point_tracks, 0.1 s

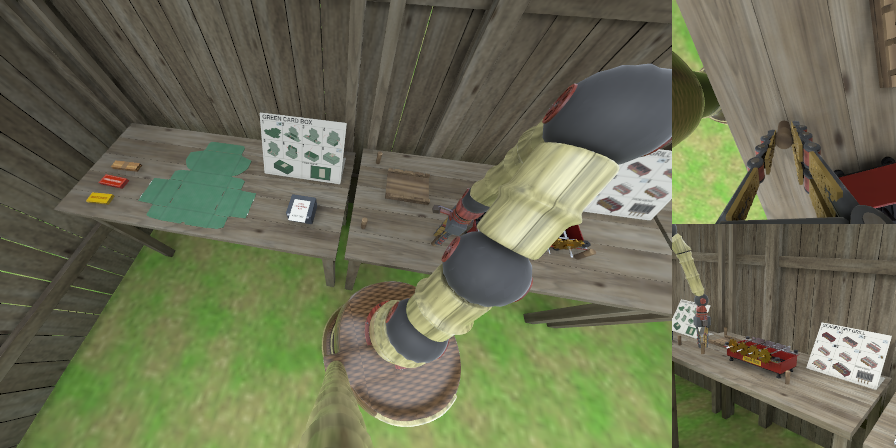R 423 57 912, 0 47 88, 42 -80 42, 24. Base. Camera 919, 0 -47 -88
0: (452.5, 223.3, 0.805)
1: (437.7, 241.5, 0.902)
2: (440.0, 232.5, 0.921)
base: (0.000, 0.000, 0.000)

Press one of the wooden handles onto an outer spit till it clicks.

0: (466.7, 229.7, 0.786)
1: (450.7, 245.1, 0.888)
2: (451.4, 240.8, 0.897)
